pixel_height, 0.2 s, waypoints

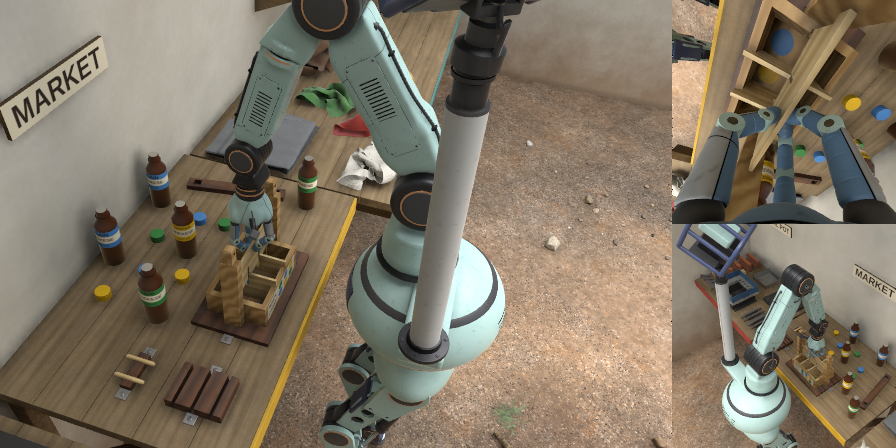R -117 892 850, -1 100 -2, -95 0 32, 0, tips 0 -11 146, 6 4 144, -4 4 145. Base. Camera 1041, 6 69 72, 100 -8 0

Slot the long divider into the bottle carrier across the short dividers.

R250248137500500500546t500532476i464478460m535478458 B500500500
